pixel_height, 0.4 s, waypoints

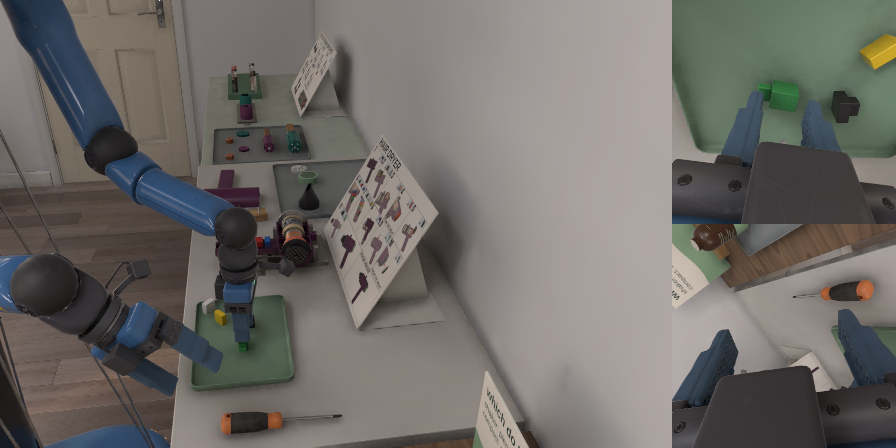R -198 588 626, 69 72 10, -72 65 24, 94. L -174 751 923, -1 100 0, -1 0 100, 38. Base. Camera 802, 0 49 87, 100 -1 0

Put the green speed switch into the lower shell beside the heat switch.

R188371214 L244332036500501499500 B500500500
